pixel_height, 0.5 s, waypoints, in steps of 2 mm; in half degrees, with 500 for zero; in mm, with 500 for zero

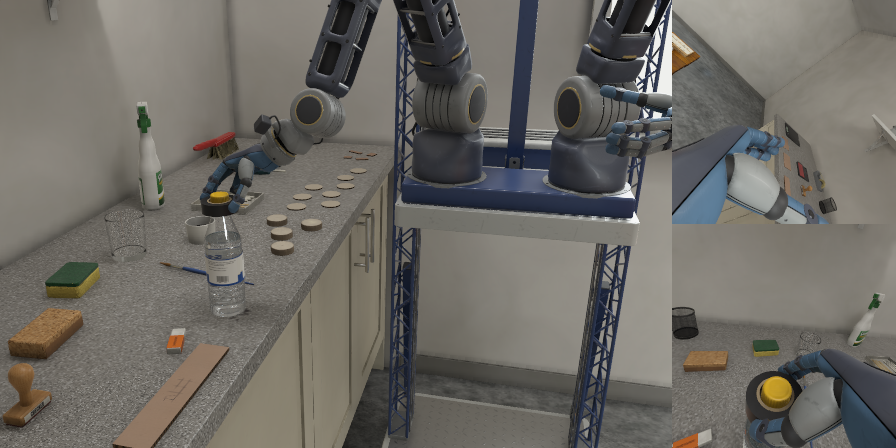R -192 342 1013, -42 80 -43, -71 0 70, 56, tips 13 9 104, 20 78 107, 6 76 105, -9 36 46. L 353 159 820, -98 -13 15, 18 -34 92, 81, tips 13 10 103, 18 -89 104, 3 -89 105, -11 -90 102. Camera 1455, 0 35 94, 100 1 0

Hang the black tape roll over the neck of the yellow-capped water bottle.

R222207551500500500485t500511499i500499500m500490499r500500500 L612110648
